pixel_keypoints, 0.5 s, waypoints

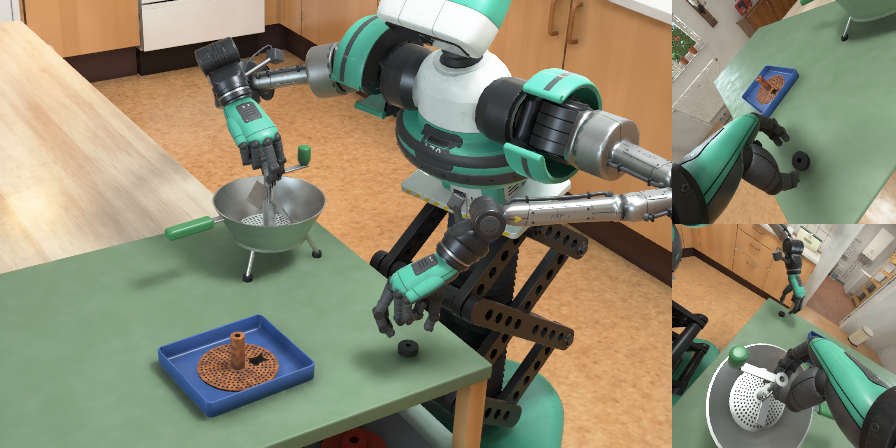R -117 -91 1980, 12 84 52, 51 40 -76, 13, tips 15 30 124, 24 58 125, 6 59 125, -10 43 56, -22 41 51. L 116 159 1772, -3 88 48, 98 -6 16, 48, tips 15 -15 124, 23 -78 126, 6 -79 125, -10 -40 66, -22 -39 60. Base. Camera 1034, 3 -88 -47

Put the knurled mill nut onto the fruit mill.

R423335501431423499436429504t502519494i497486495m500494498r500500500l501499501 Lr500500499l500500500 B500500500
